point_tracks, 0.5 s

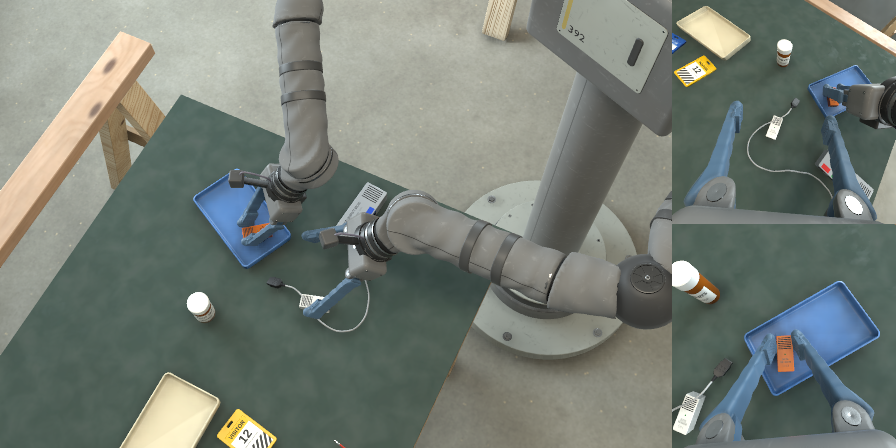R -164 13 1517, -48 48 73, -26 -87 41, 24. L -39 85 1365, -63 35 69, -4 -90 43, 124. Camera 2211, -8 -42 -90
0: (275.2, 197.5, 1.429)
1: (250.9, 239.8, 1.508)
2: (246.0, 219.6, 1.526)
10: (357.5, 249.6, 1.281)
11: (311.1, 234.5, 1.396)
12: (313.0, 313.0, 1.334)

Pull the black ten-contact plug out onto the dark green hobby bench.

0: (275.2, 197.7, 1.430)
1: (251.8, 243.4, 1.506)
2: (245.3, 216.6, 1.530)
10: (357.5, 249.7, 1.281)
11: (311.0, 234.6, 1.396)
12: (313.0, 313.1, 1.334)
